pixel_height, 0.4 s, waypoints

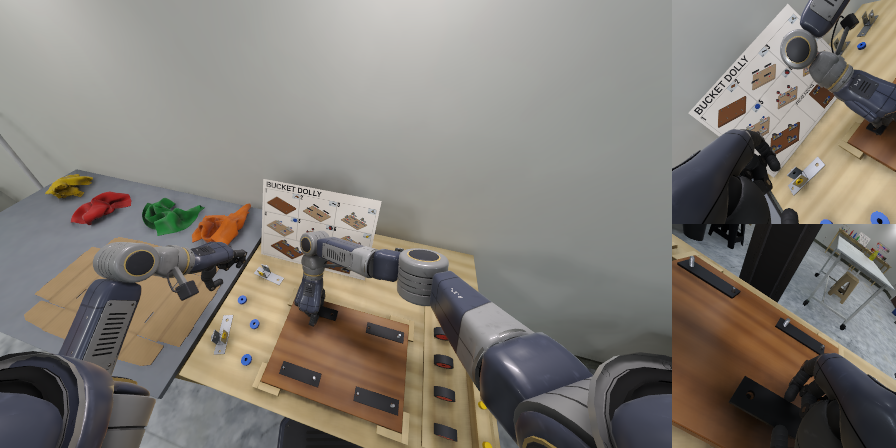R -53 718 258, 11 99 -3, -29 0 -96, 16, tips 16 25 107, 17 67 108, 7 45 63, -10 43 56, -22 41 51. L -279 538 289, 0 100 0, -57 0 -82, 27, tips 16 -18 106, 16 -76 108, 6 -44 74, -10 -40 66, -21 -39 59. Base. Head 0 49. Camera 758, 0 75 66, 100 0 0

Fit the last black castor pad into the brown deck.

R318312027500500500485t500512495i502487494m500500500r500500500l500500500 L230274220500500500501t500500500i500500500m500500500r500500500l500500500 B500500500 E500500
